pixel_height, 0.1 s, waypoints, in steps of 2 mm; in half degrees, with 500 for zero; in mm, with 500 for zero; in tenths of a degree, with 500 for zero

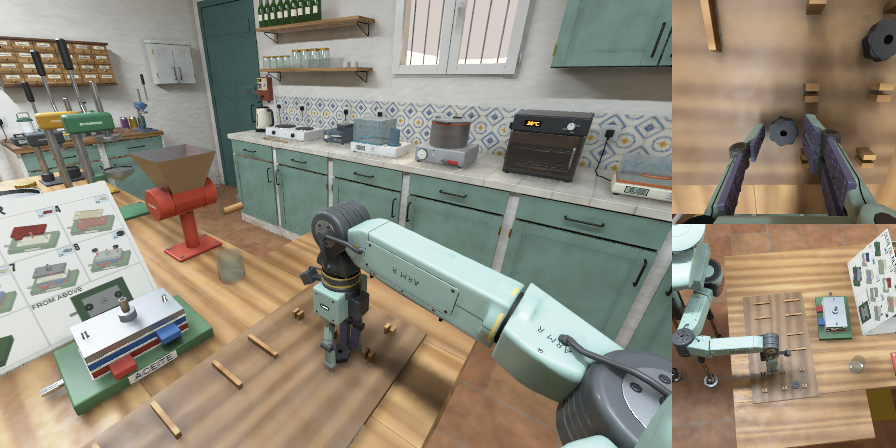R 8 452 429, 0 100 0, 62 0 78, 48. Base. Camera 1368, 0 43 90, 100 0 0

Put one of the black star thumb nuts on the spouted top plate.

R340348456 B500500500
